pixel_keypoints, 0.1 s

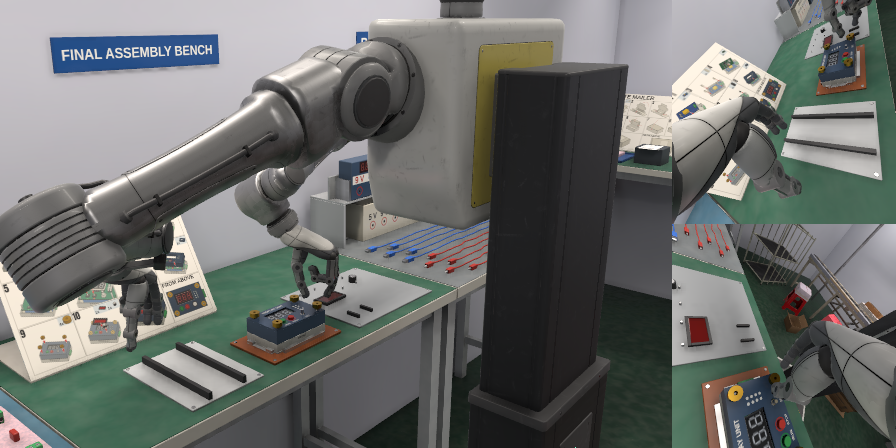R -39 135 1385, 0 96 28, 100 0 3, 14, tips 15 29 134, 16 72 135, 7 46 79, -11 43 71. L -329 180 1172, 0 96 28, -3 28 -96, 84, tips 11 -1 133, 26 -101 135, 7 -101 135, -11 -43 71. Base. Camera 1418, 0 -96 -28

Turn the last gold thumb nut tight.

R480515499470600499490599500t500500500i501500500m500500500r500500499 L302557500298677498317636502t500500500i500500500m500500500r500500500
